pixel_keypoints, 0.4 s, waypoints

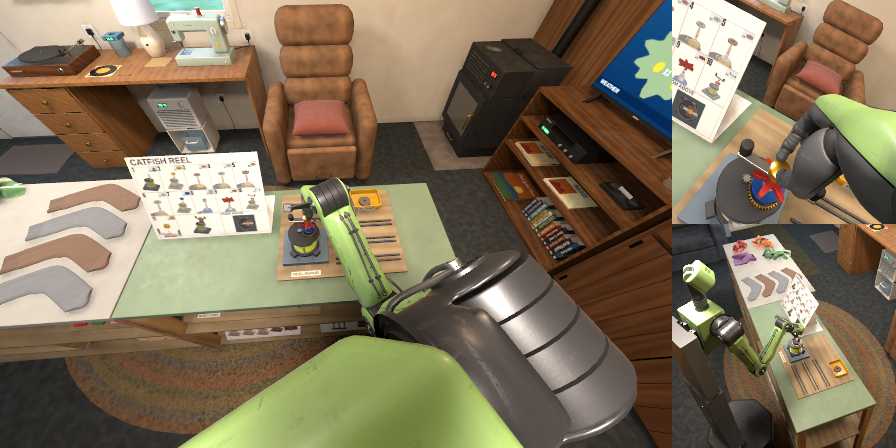R -89 -28 684, -21 57 79, -17 -82 55, 0, tips 9 37 122, 18 59 125, 7 45 63, -11 43 56. Base. Head -31 56. Camera 759, 0 -56 -83

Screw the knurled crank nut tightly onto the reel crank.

R473440495471492487469475505t506483503i497514501m499501509r501498510 B500500500 E500500
